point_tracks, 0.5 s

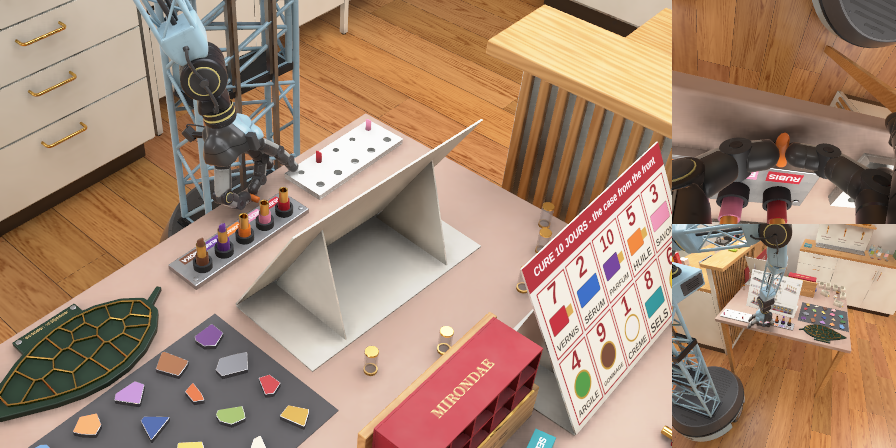R -163 -53 1708, 24 76 60, 50 -63 60, 4, tips 0 -16 158, 30 103 172, 0 11 160, -30 105 171. Base. Camera 1982, 2 -74 -68
0: (230.1, 144.0, 1.635)
1: (246.1, 199.0, 1.700)
2: (253.2, 191.2, 1.715)
3: (0.000, -0.016, 0.158)
4: (0.030, 0.103, 0.172)
5: (0.000, 0.011, 0.160)
6: (-0.030, 0.105, 0.171)
base: (0.000, 0.000, 0.000)

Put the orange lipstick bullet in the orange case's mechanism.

0: (229.4, 134.3, 1.621)
1: (246.1, 189.5, 1.687)
2: (251.9, 183.2, 1.699)
3: (0.000, -0.013, 0.156)
4: (0.030, 0.095, 0.175)
5: (0.000, 0.005, 0.157)
6: (-0.030, 0.094, 0.177)
